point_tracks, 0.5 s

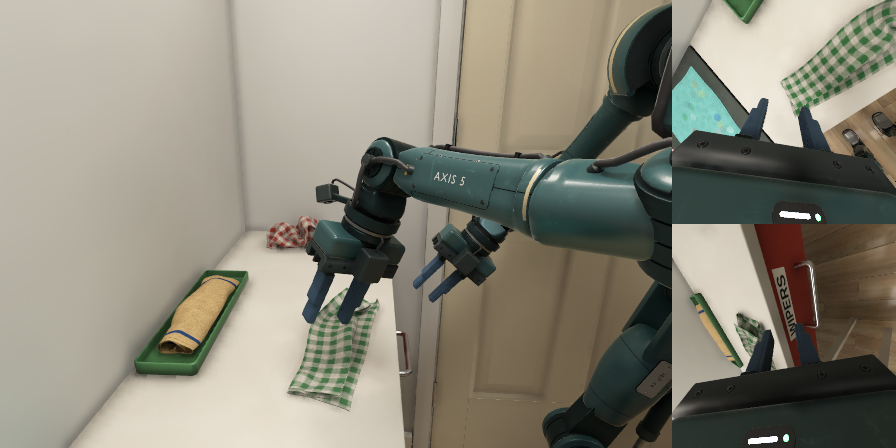R 173 123 859, -64 70 32, 76 64 12, 30. L -10 116 593, -37 87 33, 82 14 55, 44. Base. Camera 1208, 0 -95 -32
0: (472.0, 244.2, 0.821)
1: (416.0, 279.4, 0.856)
2: (435.5, 295.7, 0.862)
10: (363.3, 232.5, 0.553)
11: (347.2, 312.1, 0.610)
12: (306.8, 310.4, 0.575)
base: (0.000, 0.000, 0.000)

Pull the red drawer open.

0: (476.2, 281.1, 0.856)
1: (419.6, 310.3, 0.887)
2: (436.9, 326.9, 0.896)
10: (363.4, 232.6, 0.553)
11: (347.2, 312.1, 0.610)
12: (306.8, 310.5, 0.575)
